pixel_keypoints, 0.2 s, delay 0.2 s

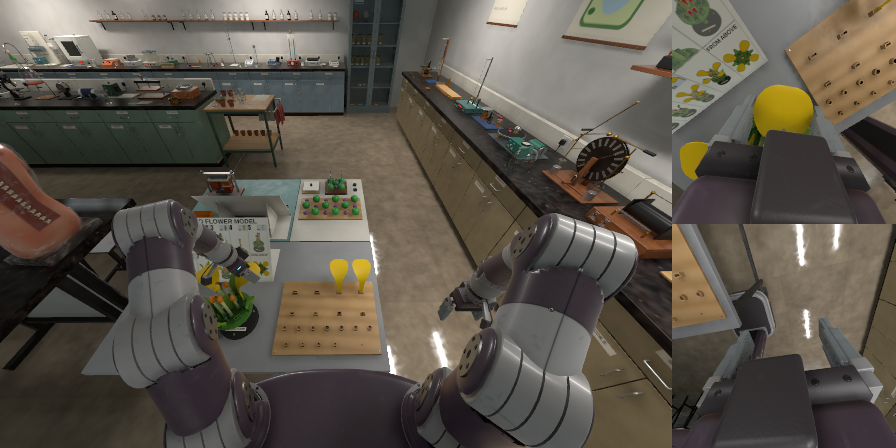R 374 275 680, 0 71 70, 100 0 0, 94. L -312 171 802, 21 54 82, 71 49 -50, 77. Base. Camera 902, 0 -71 -70

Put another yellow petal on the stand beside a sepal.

R638604500 L394552510420583513408562506
